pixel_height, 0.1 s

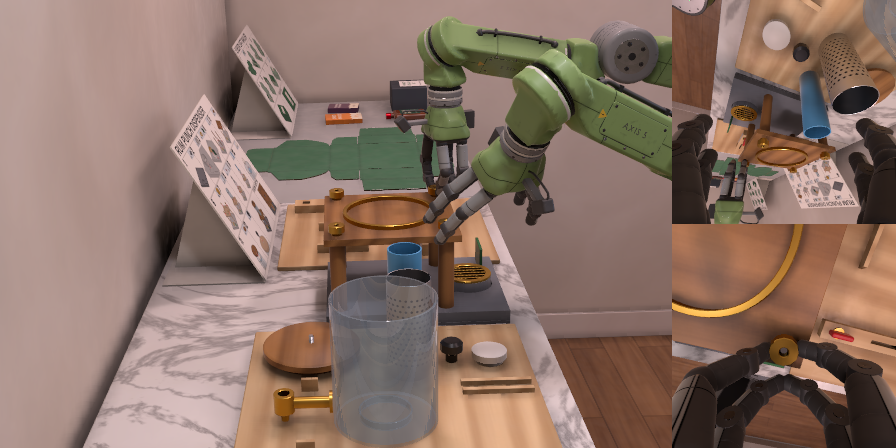R 174 526 1585, 0 100 -1, -27 1 96, 18, tips 17 -17 145, 18 17 145, -18 4 146, -18 -5 146. L 187 455 1231, -24 82 52, -91 0 -42, 126, tips 18 74 146, 18 -74 147, -18 -74 147, -18 74 146. Base. Camera 697, -1 35 94, 100 4 0

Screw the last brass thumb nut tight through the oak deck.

R444185172500509500485t501529482i500457472m500457464r500543464 L482216242t500499501i500500500m500500500r500500500 B500500500
